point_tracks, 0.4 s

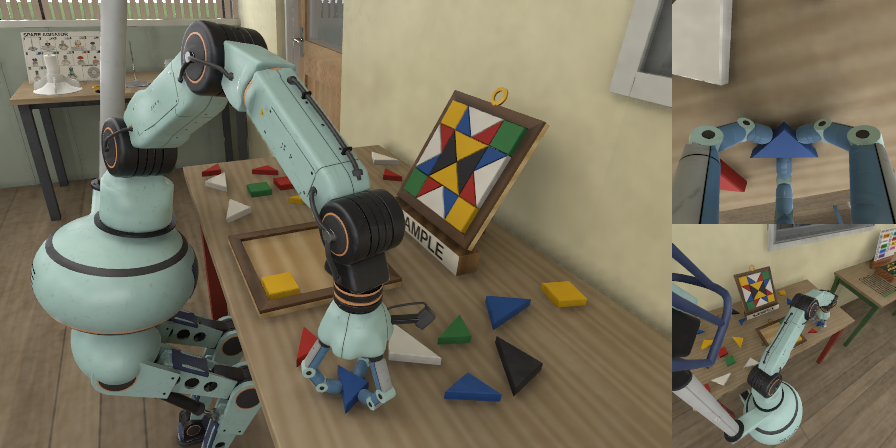R 23 225 641, -2 89 46, -38 42 -82, 30, tips 0 -23 133, 20 12 133, -20 12 133. Base. Camera 1323, 2 -88 -47
0: (355.6, 317.9, 0.586)
1: (358.2, 375.4, 0.662)
2: (345.3, 401.1, 0.621)
3: (0.000, -0.023, 0.133)
4: (0.020, 0.012, 0.133)
5: (-0.020, 0.012, 0.133)
base: (0.000, 0.000, 0.000)

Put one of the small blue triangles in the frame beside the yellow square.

0: (355.6, 317.9, 0.586)
1: (356.1, 379.4, 0.655)
2: (347.5, 396.6, 0.628)
3: (0.000, -0.021, 0.130)
4: (0.014, 0.007, 0.129)
5: (-0.013, 0.007, 0.129)
